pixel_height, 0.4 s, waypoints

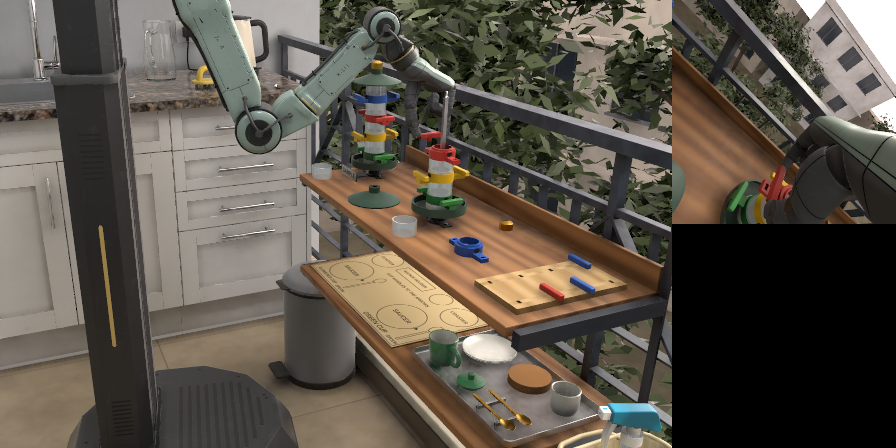R 219 366 1560, 7 98 -16, 91 0 41, 32, tips 19 21 148, 20 90 150, 8 54 76, -13 52 68. Base. Camera 570, 0 36 93, 100 -1 0

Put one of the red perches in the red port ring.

R429133194500500499484t501520497i502481497m500500500r500500500 B500500500
